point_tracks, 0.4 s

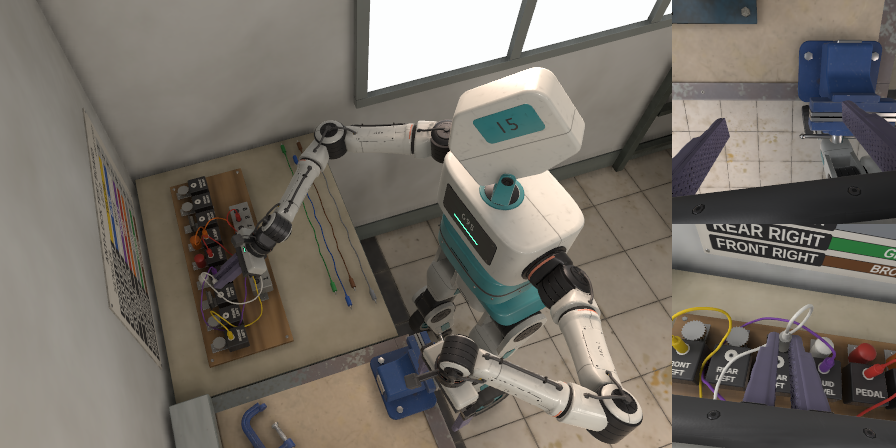R -322 157 1626, -67 57 48, -32 -80 51, 12. L 227 376 1289, 2 53 85, -45 -75 48, 128. Base. Camera 1576, -2 -53 -85
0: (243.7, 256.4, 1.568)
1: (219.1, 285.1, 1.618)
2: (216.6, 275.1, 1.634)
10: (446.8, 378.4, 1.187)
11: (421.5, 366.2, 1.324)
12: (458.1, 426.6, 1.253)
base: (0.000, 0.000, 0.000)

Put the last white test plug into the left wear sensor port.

0: (245.8, 262.6, 1.596)
1: (221.2, 288.8, 1.649)
2: (219.7, 282.7, 1.659)
10: (446.9, 378.6, 1.187)
11: (421.6, 366.3, 1.324)
12: (458.3, 426.8, 1.253)
